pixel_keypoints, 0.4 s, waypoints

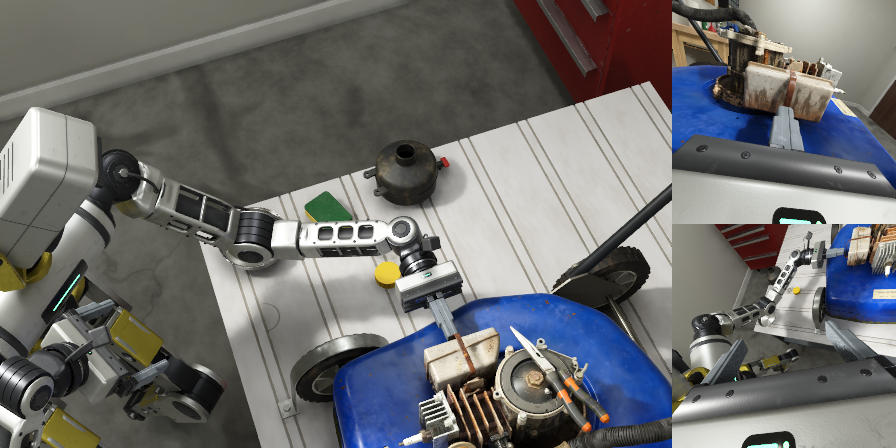R -291 162 1444, 49 -20 85, 69 68 -24, 110. L 198 186 1749, 35 78 -52, -94 33 -13, 0. Camera 1823, -7 -55 -83

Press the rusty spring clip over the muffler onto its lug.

R237707500 L587580500608665499619659499
